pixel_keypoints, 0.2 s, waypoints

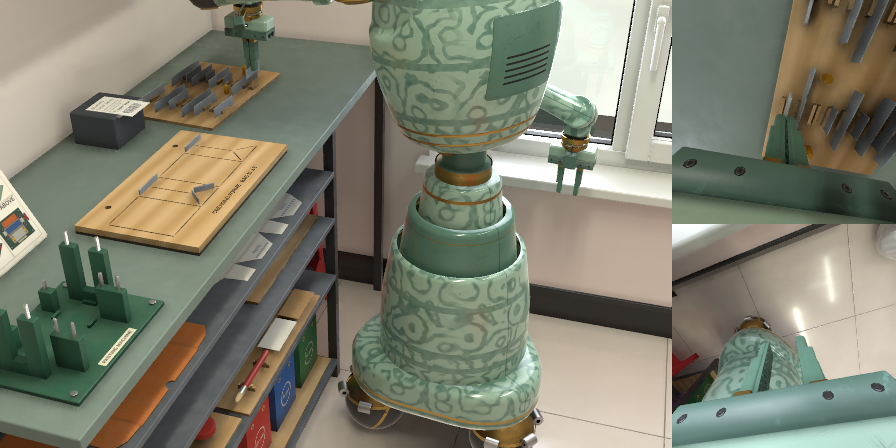R 586 -90 2247, 0 85 52, 92 21 -34, 30. L -202 -385 2143, 2 85 53, -92 -19 34, 1. Base. Camera 1652, -2 -85 -52

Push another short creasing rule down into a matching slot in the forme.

R735382500719443500739449500 L406185487407258487412259488 B500500500
